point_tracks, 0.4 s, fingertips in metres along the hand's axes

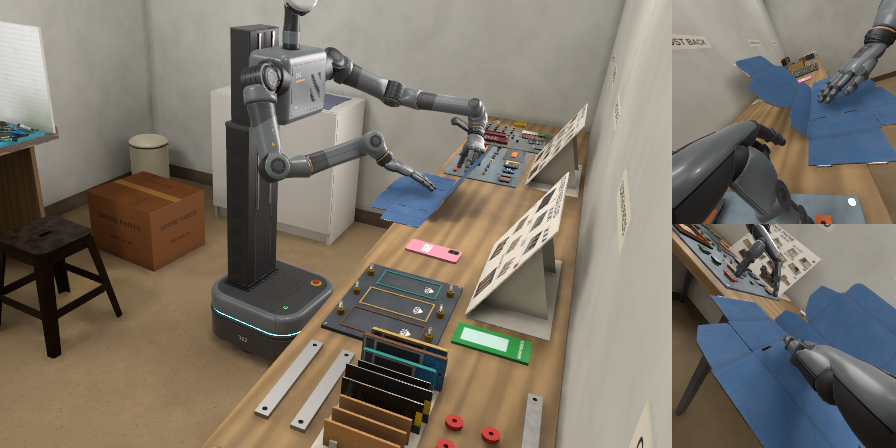R 243 -114 2051, 8 91 41, 99 -3 -14, 28, tips 58 103 74, 33 143 96, 6 153 102, -22 144 97. L 494 -215 2191, -29 93 23, -9 -27 96, 69, tips 20 11 122, 29 -105 124, 6 -44 78, -13 -40 68. Base. Camera 1574, 7 -90 -43
0: (401.7, 159.2, 2.003)
1: (396.2, 191.5, 2.055)
2: (409.7, 191.0, 2.048)
3 thumb: (0.058, 0.103, 0.074)
4 index: (0.033, 0.143, 0.096)
5 middle: (0.006, 0.153, 0.102)
6 ring: (-0.022, 0.144, 0.097)
10: (474.9, 136.6, 2.163)
11: (460.7, 164.9, 2.233)
12: (467.8, 168.9, 2.148)
13 thumb: (0.020, 0.011, 0.122)
14 index: (0.029, -0.105, 0.124)
15 middle: (0.006, -0.044, 0.078)
16 ring: (-0.013, -0.040, 0.068)
base: (0.000, 0.000, 0.000)

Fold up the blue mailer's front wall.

0: (400.6, 159.0, 2.001)
1: (394.8, 191.3, 2.053)
2: (408.3, 190.8, 2.048)
3 thumb: (0.058, 0.104, 0.074)
10: (473.8, 136.0, 2.159)
11: (459.7, 164.4, 2.228)
12: (466.5, 168.3, 2.146)
13 thumb: (0.017, 0.005, 0.123)
14 index: (0.028, -0.099, 0.125)
15 middle: (0.006, -0.044, 0.075)
